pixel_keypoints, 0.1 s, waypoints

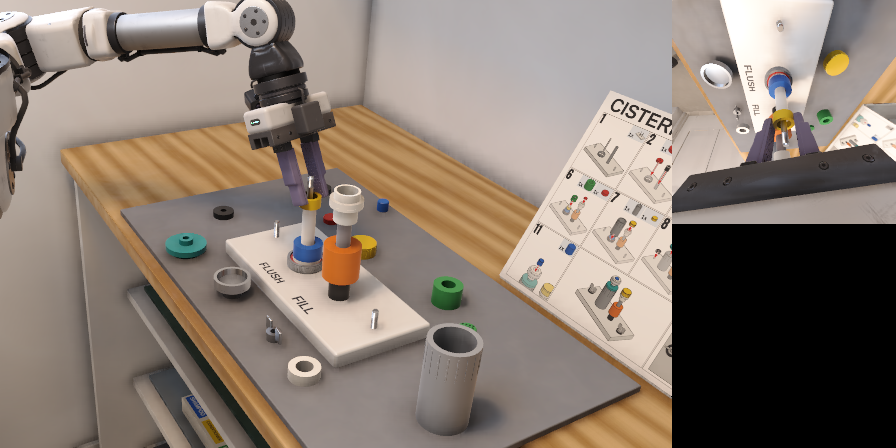R -35 -41 1040, 25 95 18, 68 -30 66, 28. Base. Camera 595, 7 -88 -47

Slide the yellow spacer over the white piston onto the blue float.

R448334507461474508483460505 B500500500
